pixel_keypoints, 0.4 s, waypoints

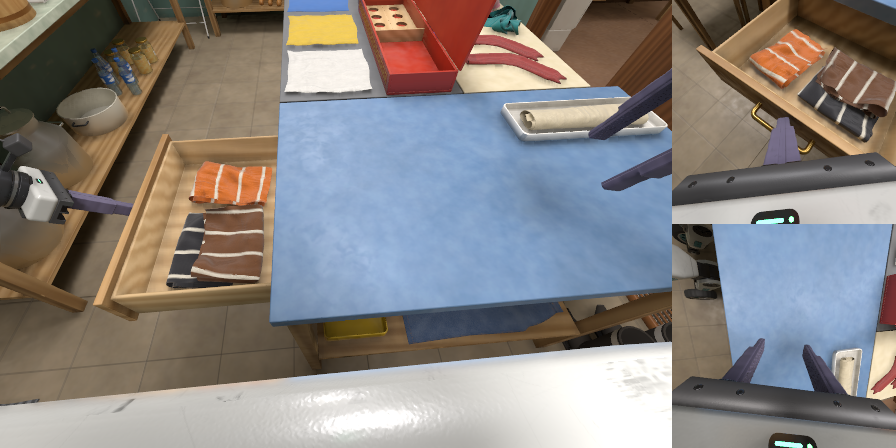R 374 -92 375, -7 34 94, 9 -94 34, 71. L -467 -33 624, 45 15 88, 74 49 -46, 0. Base. Head -5 56. Camera 1251, 0 -56 -83

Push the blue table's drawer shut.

L233458502303479501300473501 B500500500
